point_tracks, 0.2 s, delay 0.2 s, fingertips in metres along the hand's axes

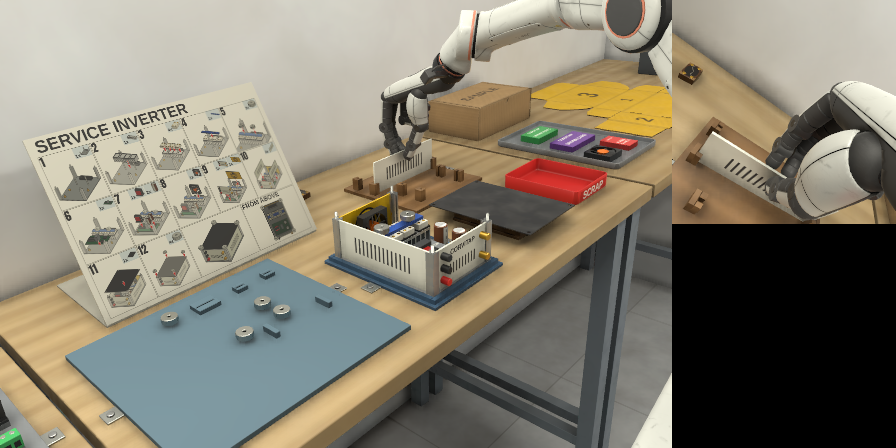R 142 -158 1368, -1 87 50, -70 -36 62, 6, tips 22 53 177, 33 80 178, 9 80 178, -14 57 94, -30 55 85. Base. Camera 512, -7 -90 -42
0: (405.9, 93.3, 1.308)
1: (407.1, 150.0, 1.360)
2: (397.6, 146.4, 1.376)
3 thumb: (0.022, 0.053, 0.177)
4 index: (0.033, 0.080, 0.178)
5 middle: (0.009, 0.080, 0.178)
6 ring: (-0.014, 0.057, 0.094)
7 little: (-0.030, 0.055, 0.085)
base: (0.000, 0.000, 0.000)

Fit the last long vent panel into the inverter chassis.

0: (405.9, 90.5, 1.306)
1: (406.0, 147.0, 1.359)
2: (398.8, 144.3, 1.372)
3 thumb: (0.022, 0.058, 0.177)
4 index: (0.034, 0.077, 0.177)
5 middle: (0.009, 0.077, 0.177)
6 ring: (-0.014, 0.057, 0.093)
7 little: (-0.030, 0.055, 0.084)
